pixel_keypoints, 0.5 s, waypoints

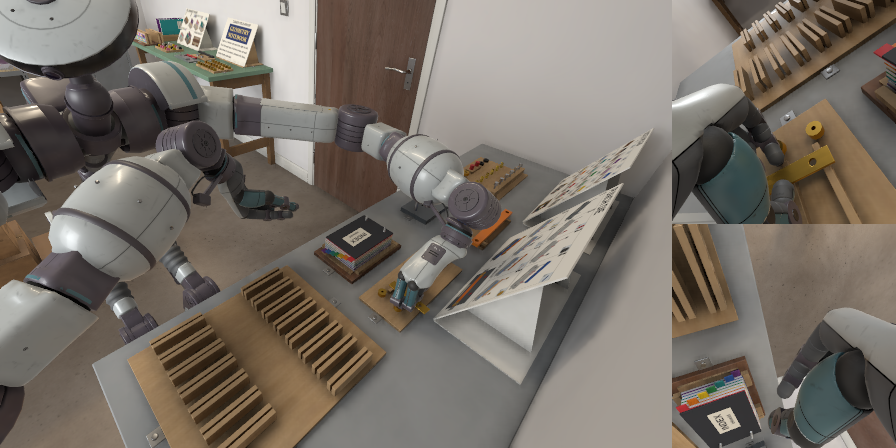R -113 -33 744, 90 19 39, -43 38 82, 4, tips 21 41 153, 24 76 154, 9 54 93. L 169 174 728, -7 79 60, 72 -38 58, 8, tips 24 -38 133, 26 -78 134, 9 -55 93. Base. Camera 584, 6 -78 -62

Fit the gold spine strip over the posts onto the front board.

R400461500453475504451481497t500500500i500499500m500500500 L584560510575612507570618513t500500500i500505501m499500500 B500500500
